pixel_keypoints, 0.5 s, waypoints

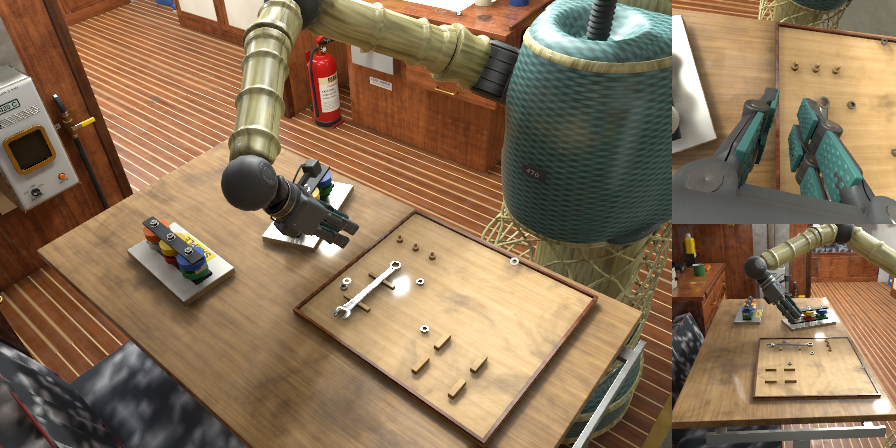R 7 9 1070, 61 31 73, 54 51 -67, 23. Camera 1653, -9 -76 -64

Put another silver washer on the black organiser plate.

R473530501504547505519564506
